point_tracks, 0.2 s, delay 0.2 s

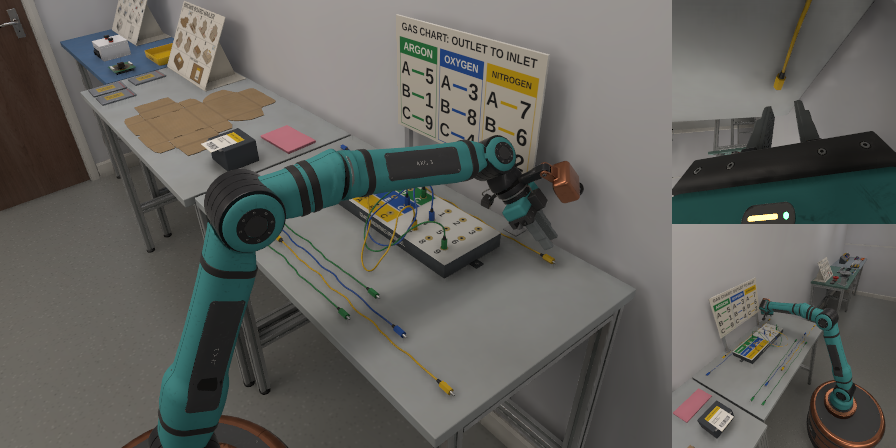R 467 33 1237, 62 77 15, 51 -53 68, 29. Base. Camera 1717, -8 -81 -57
0: (516.5, 195.2, 1.219)
1: (544.7, 244.1, 1.220)
2: (550.3, 231.8, 1.254)
base: (0.000, 0.000, 0.000)

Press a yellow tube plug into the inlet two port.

0: (516.1, 200.7, 1.228)
1: (543.7, 249.6, 1.229)
2: (549.7, 237.3, 1.262)
